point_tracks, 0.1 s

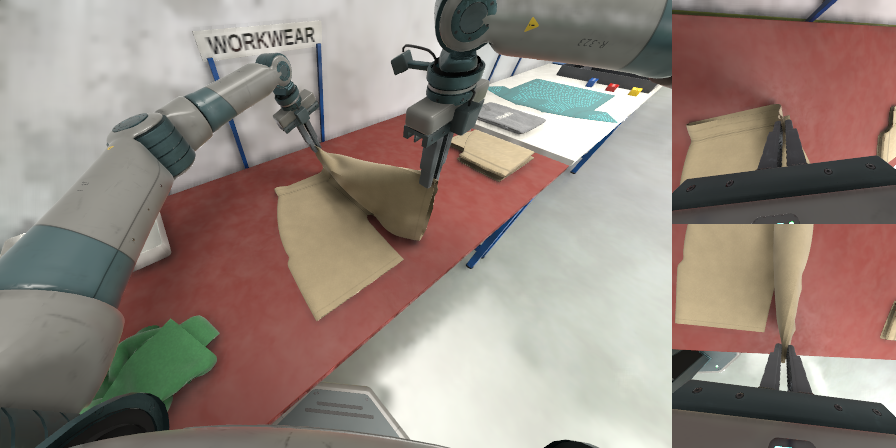R 191 -94 458, 16 58 80, 79 -56 24, 10. L -71 -268 776, 33 45 83, 74 -67 7, 7. Base. Head 5 47. Camera 520, 0 -68 -73
0: (441.3, 122.0, 0.362)
1: (423.2, 180.9, 0.454)
2: (433.4, 173.3, 0.461)
10: (298.4, 116.4, 0.676)
11: (317.5, 143.2, 0.777)
12: (311.6, 148.2, 0.775)
base: (0.000, 0.000, 0.000)
head: (0.085, 0.819)

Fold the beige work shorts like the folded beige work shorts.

0: (429.2, 129.1, 0.355)
1: (415.6, 185.9, 0.449)
2: (424.5, 179.1, 0.455)
10: (295.0, 118.3, 0.673)
11: (315.2, 144.2, 0.774)
12: (309.2, 149.6, 0.773)
